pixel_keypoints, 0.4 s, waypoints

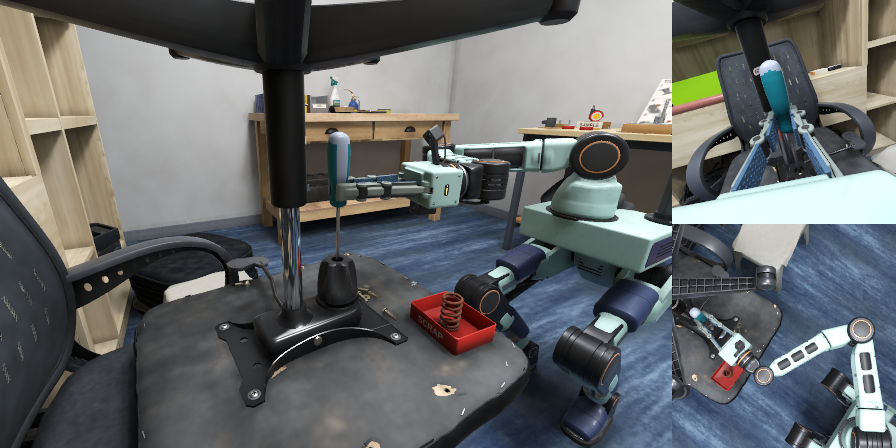R 14 -54 493, -94 10 -32, -34 -33 88, 21. Base. Camera 886, 0 -94 -33

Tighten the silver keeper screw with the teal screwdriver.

R585444435509446511508442476 B500500500
